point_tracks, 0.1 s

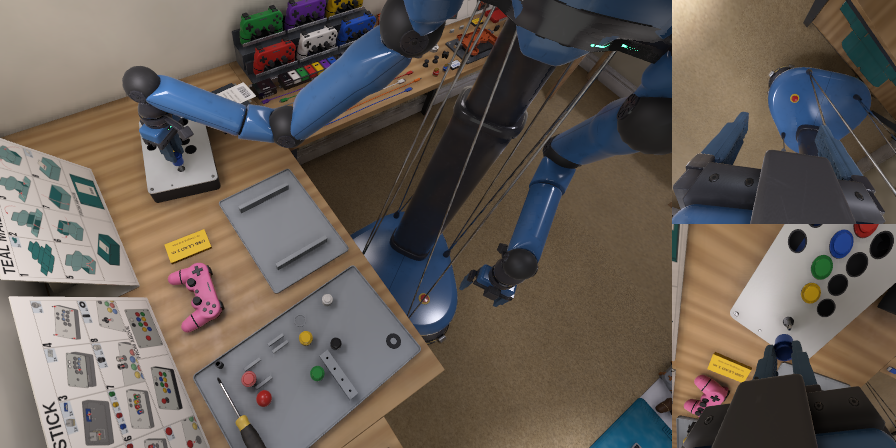R -429 -188 983, -8 48 87, 35 -81 48, 23. L 422 201 1084, -8 47 88, -89 -43 15, 94. Base. Camera 1734, 8 -47 -88
0: (157.8, 119.2, 0.878)
1: (168.3, 157.9, 0.972)
2: (177.4, 146.2, 0.993)
10: (498.5, 277.9, 0.979)
11: (460.9, 283.0, 1.093)
12: (497.9, 301.0, 1.076)
base: (0.000, 0.000, 0.000)

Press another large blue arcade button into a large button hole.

0: (165.0, 104.1, 0.909)
1: (175.4, 141.7, 1.006)
2: (182.4, 132.9, 1.023)
10: (498.5, 278.0, 0.979)
11: (461.0, 283.1, 1.093)
12: (497.9, 301.1, 1.076)
